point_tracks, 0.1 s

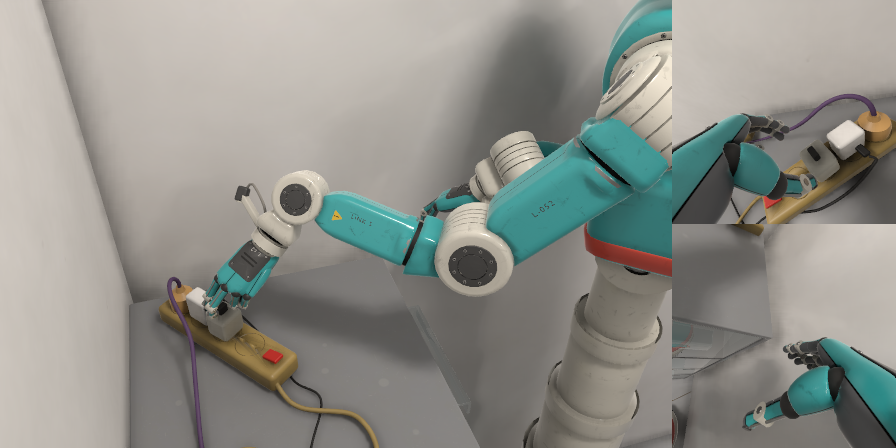R 164 17 899, 3 80 60, -87 -28 41, 63, tips 10 -8 81, 14 69 82, 3 70 83, -8 70 80, -19 69 68. L -134 89 767, -28 60 75, 59 -50 63, 46, tips 10 -3 82, 16 -59 83, 4 -59 83, -6 -26 43, -14 -26 39. Camera 633, -2 -80 -60
0: (455.1, 164.3, 0.827)
1: (475.3, 243.5, 0.882)
2: (421.1, 226.9, 0.917)
3: (0.010, -0.008, 0.081)
4: (0.014, 0.069, 0.082)
5: (0.003, 0.070, 0.083)
6: (-0.008, 0.070, 0.080)
7: (-0.019, 0.069, 0.068)
10: (243.5, 237.8, 0.678)
11: (245.3, 279.6, 0.788)
12: (207.8, 310.5, 0.746)
13: (0.010, -0.003, 0.082)
14: (0.016, -0.059, 0.083)
15: (0.004, -0.059, 0.083)
16: (-0.006, -0.026, 0.043)
17: (-0.014, -0.026, 0.039)

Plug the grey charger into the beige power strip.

0: (454.8, 164.2, 0.828)
1: (475.1, 243.4, 0.882)
2: (420.9, 226.9, 0.917)
10: (245.5, 211.4, 0.650)
11: (247.2, 258.6, 0.760)
12: (208.2, 289.6, 0.718)
16: (-0.006, -0.027, 0.043)
17: (-0.014, -0.025, 0.039)
